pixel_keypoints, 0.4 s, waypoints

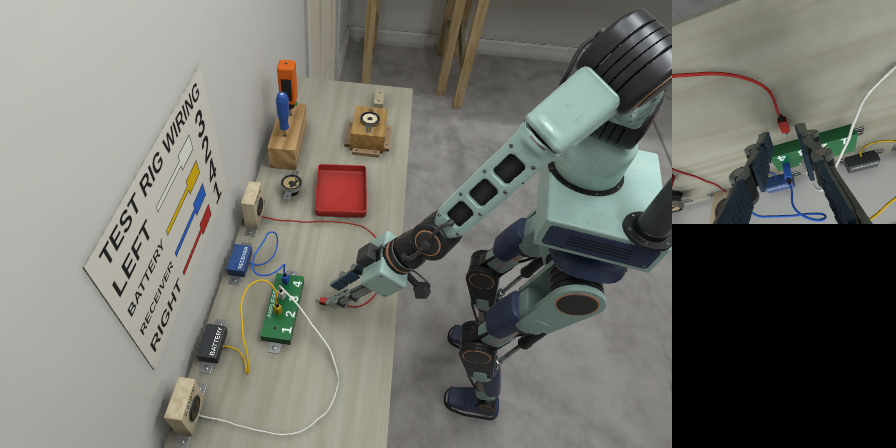R 5 138 983, -57 43 70, -19 76 -62, 32. Camera 902, 2 -63 -78

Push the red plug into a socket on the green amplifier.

R530578524497593521492624522
